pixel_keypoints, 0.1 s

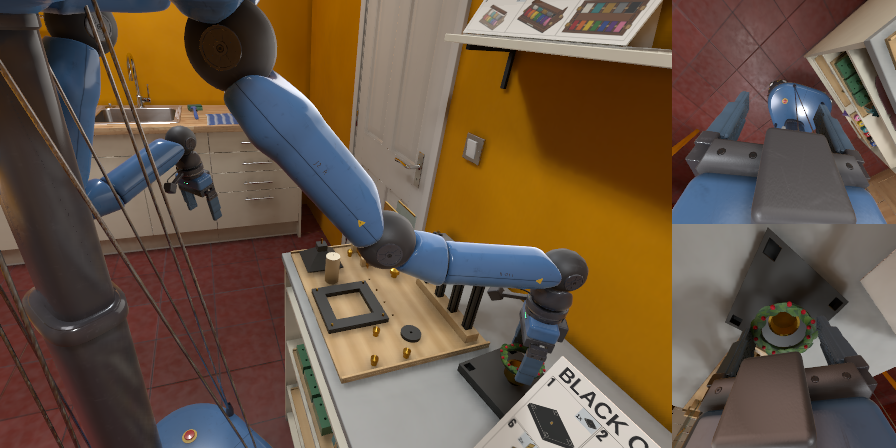R 381 275 755, -7 87 48, -34 43 -84, 89. L -390 -42 1094, 4 78 63, 85 30 -43, 94. Base. Camera 671, 6 -87 -48

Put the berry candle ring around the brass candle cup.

R704634503683674497687728508 L357426500 B500500500
